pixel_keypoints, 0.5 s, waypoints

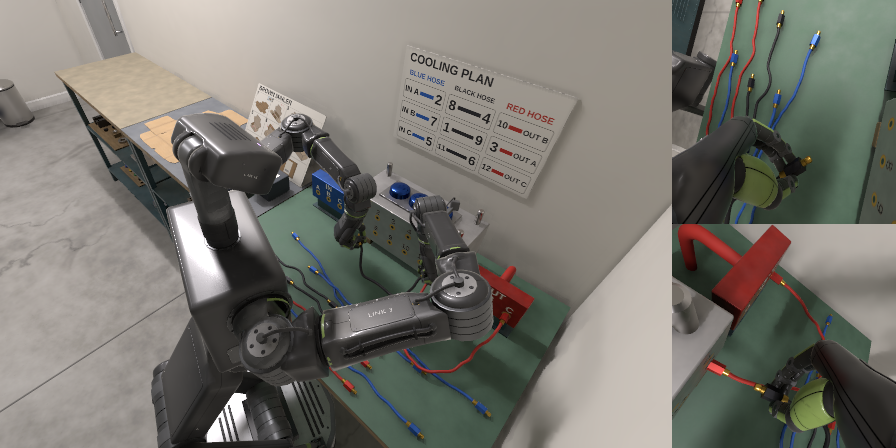R 241 138 963, -26 50 83, 61 75 -26, 9, tips 16 32 125, 24 56 126, 9 55 126, -10 43 56, -22 42 50. L 68 53 1051, 51 56 65, 86 -41 -32, 9, tips 15 -33 124, 24 -59 125, 7 -56 124, -10 -42 56, -22 -42 51. Base. Camera 922, 2 -71 -70

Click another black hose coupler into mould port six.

R621533543596557537600566539t503534486i496483493m496484492r500499500l500500500 L502490501525523502518527499t503472489i497515494m498513494r500501501l500500500 B500500500
